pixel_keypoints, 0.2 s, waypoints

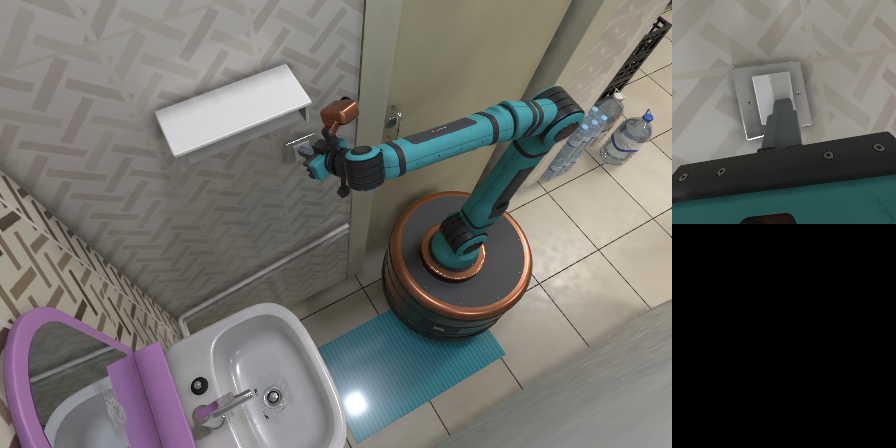R -84 -186 1131, -66 -28 70, -66 66 -35, 0. Camera 2103, 0 -47 -88

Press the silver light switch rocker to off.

R499409496476386503460407490
